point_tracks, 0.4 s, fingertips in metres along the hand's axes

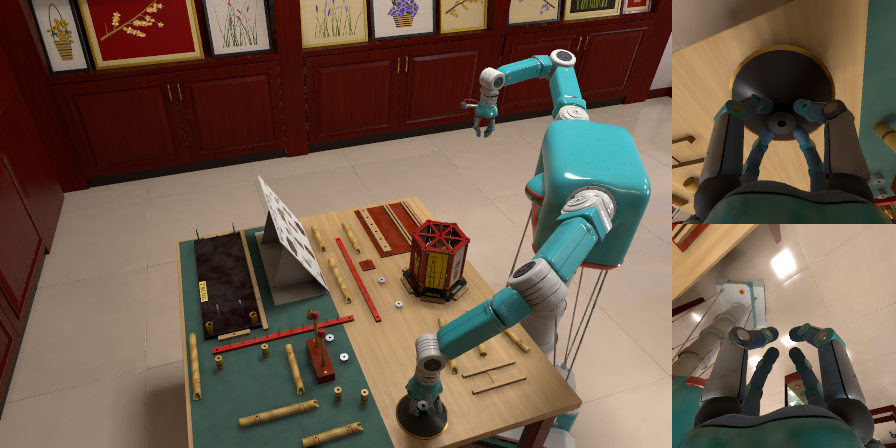R 572 -356 1889, 1 81 59, 86 -31 40, 21, tips 0 -17 123, 17 0 123, 0 17 123, -17 0 123. L 227 478 1271, 1 81 59, -71 42 -56, 35, tips 0 23 123, 25 0 123, 0 -25 123, -25 0 123. Base. Camera 1178, -2 -80 -59
0: (486.8, 102.6, 1.818)
1: (477.6, 133.1, 1.881)
2: (485.4, 130.6, 1.898)
3 thumb: (0.000, -0.017, 0.123)
4 index: (0.017, 0.000, 0.123)
5 middle: (0.000, 0.017, 0.123)
6 ring: (-0.017, 0.000, 0.123)
10: (425.8, 376.5, 1.200)
11: (415.0, 411.5, 1.256)
12: (427.7, 398.2, 1.286)
13 thumb: (0.000, 0.023, 0.123)
14 index: (0.025, 0.000, 0.123)
15 middle: (0.000, -0.025, 0.123)
16 ring: (-0.025, 0.000, 0.123)
base: (0.000, 0.000, 0.000)

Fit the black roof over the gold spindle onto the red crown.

0: (486.8, 102.6, 1.818)
1: (477.5, 133.1, 1.881)
2: (485.4, 130.6, 1.898)
4 index: (0.017, 0.000, 0.122)
10: (425.8, 376.5, 1.200)
11: (416.7, 409.7, 1.260)
12: (426.0, 400.0, 1.282)
13 thumb: (0.000, 0.015, 0.123)
14 index: (0.017, 0.000, 0.123)
15 middle: (0.000, -0.017, 0.123)
16 ring: (-0.017, 0.000, 0.123)
